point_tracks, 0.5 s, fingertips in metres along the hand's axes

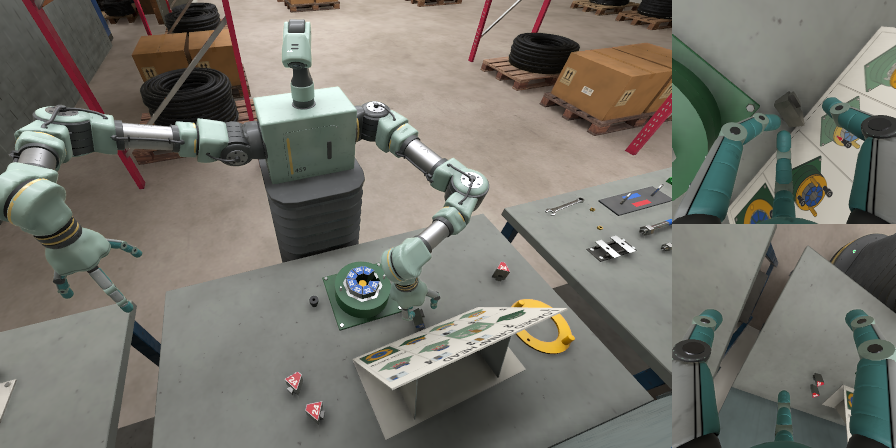R -479 125 638, 0 69 73, 95 -22 20, 142, tips 0 -82 147, 71 41 147, -71 41 147. L 220 243 857, 29 65 70, 95 -24 -18, 39, tips 0 56 147, 12 -6 147, -12 -7 147. Base. Camera 1702, 0 -69 -73
0: (73.8, 246.2, 0.551)
1: (66.5, 291.8, 0.622)
2: (150.9, 272.0, 0.655)
3 thumb: (0.000, -0.082, 0.147)
4 index: (0.071, 0.041, 0.147)
5 middle: (-0.071, 0.041, 0.147)
10: (406.9, 287.1, 0.772)
11: (422.6, 305.9, 0.851)
12: (401.9, 309.9, 0.862)
13 thumb: (0.000, 0.056, 0.147)
14 index: (0.012, -0.006, 0.147)
15 middle: (-0.012, -0.007, 0.147)
base: (0.000, 0.000, 0.000)

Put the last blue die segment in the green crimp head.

0: (73.8, 246.2, 0.551)
1: (66.5, 291.9, 0.622)
2: (150.9, 272.0, 0.655)
10: (403.2, 294.3, 0.796)
11: (418.8, 312.0, 0.875)
12: (398.7, 315.8, 0.886)
14 index: (0.011, -0.007, 0.147)
15 middle: (-0.011, -0.007, 0.147)
